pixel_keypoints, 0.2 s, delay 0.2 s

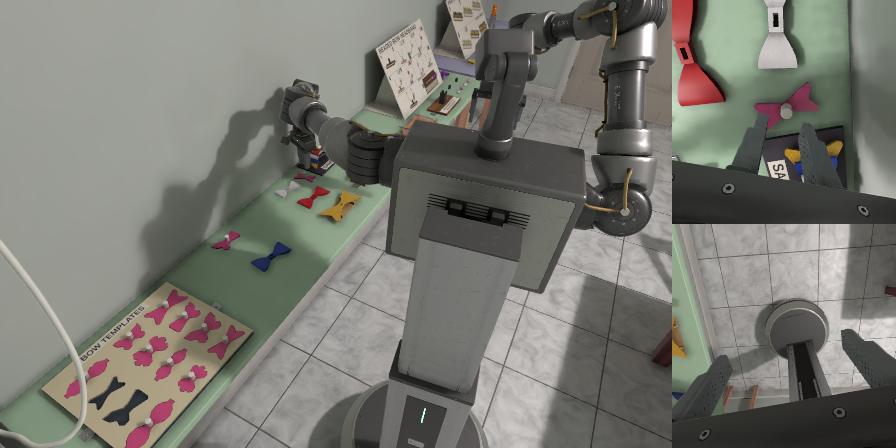R 446 -293 1297, 0 75 66, 93 23 -27, 110. L -120 -232 1730, 1 75 66, -56 -55 63, 32. Base. Camera 1953, 0 -75 -66

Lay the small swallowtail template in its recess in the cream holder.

R665285500 L466372508464408508471417508 B500500500
